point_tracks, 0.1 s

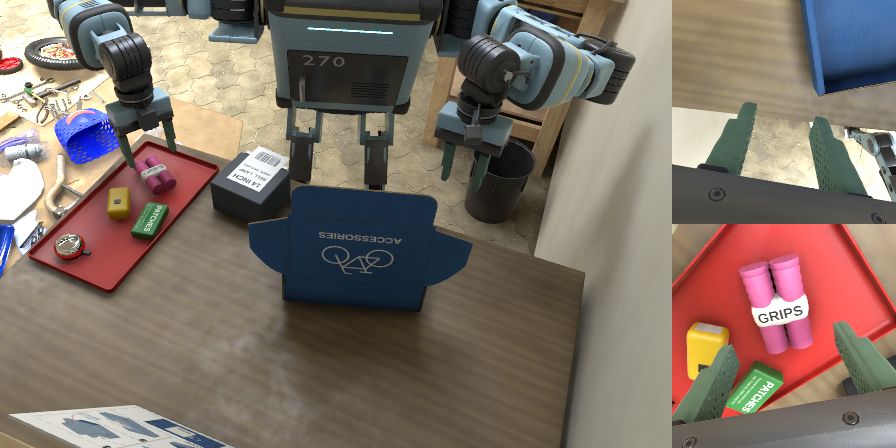R -372 -143 1227, 2 75 67, 79 -42 45, 78. L 215 -79 1045, -6 77 63, -88 -34 33, 44. Base. Camera 906, 5 -68 -73
0: (136.1, 99.2, 1.148)
1: (127.2, 160.8, 1.206)
2: (172.4, 142.9, 1.249)
10: (475.3, 114.8, 0.969)
11: (442.9, 170.7, 1.055)
12: (478.6, 182.7, 1.034)
base: (0.000, 0.000, 0.000)

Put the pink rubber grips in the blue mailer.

0: (135.3, 109.1, 1.182)
1: (129.9, 169.3, 1.237)
2: (170.3, 152.8, 1.278)
10: (475.3, 114.9, 0.969)
11: (442.9, 170.9, 1.055)
12: (478.6, 182.8, 1.034)
